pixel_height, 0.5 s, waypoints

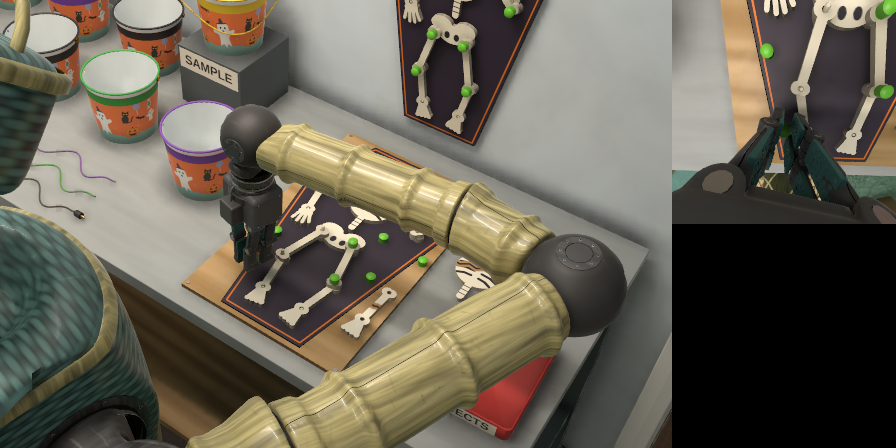R -83 998 944, -1 100 0, 65 0 -76, 12. Camera 1057, 3 70 71, 100 -5 0

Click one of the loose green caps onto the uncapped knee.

R281239057500500500488
